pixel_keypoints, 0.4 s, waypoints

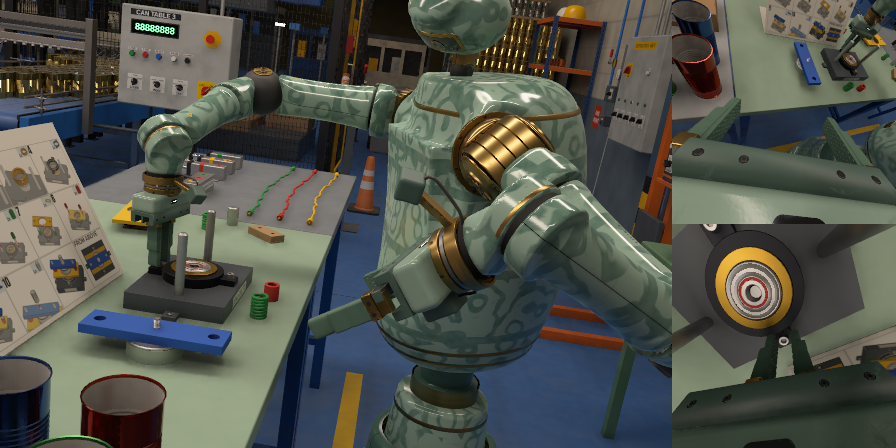R -316 58 1241, -11 96 26, -37 20 -91, 19. L 16 80 717, -74 37 56, 48 -30 83, 110. Base. Camera 470, 13 -96 -25

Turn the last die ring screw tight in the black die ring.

R327450500328544497319550504 L610555500 B500500500
